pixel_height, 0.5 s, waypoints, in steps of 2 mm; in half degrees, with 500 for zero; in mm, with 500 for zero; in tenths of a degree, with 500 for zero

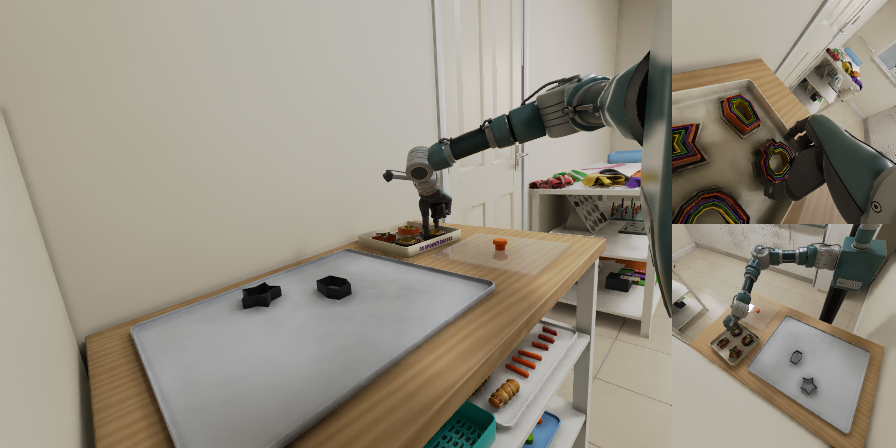R 258 245 929, 0 100 0, 57 0 82, 49, tips 15 3 125, 15 90 126, 6 44 66, -10 41 58, -22 41 52. Base. Camera 1147, -3 21 98, 99 12 0

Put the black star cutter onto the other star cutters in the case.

R413219470501487500501t500500500i500501500m500499507r501499508l501499505 B500500500
